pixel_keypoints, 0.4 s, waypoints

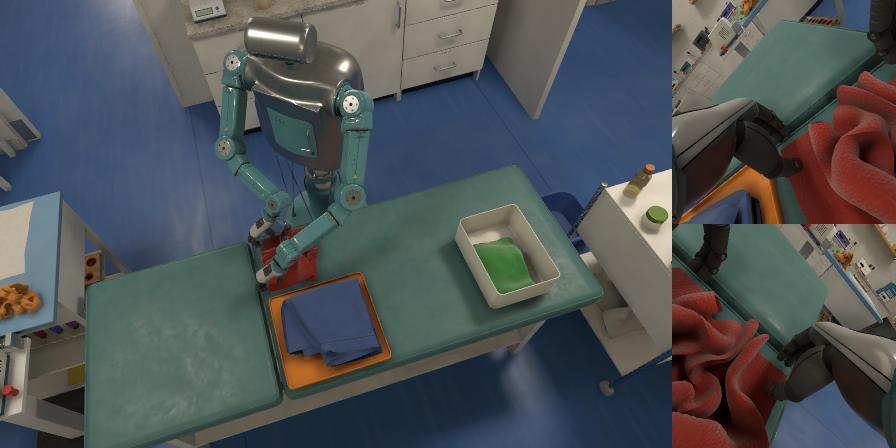R -280 69 1805, 11 53 84, -94 33 -8, 38, tips 15 20 125, 21 73 126, 4 74 125. L -240 221 1705, 11 52 84, 94 -33 8, 39, tips 15 -20 124, 21 -73 125, 4 -74 125. Base. Camera 2253, -7 -54 -84

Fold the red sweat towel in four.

R421502503435523502423529503t500501499i500499499m500500499 L427568504442585503430592504t500499500i500501500m500500500 B500500500
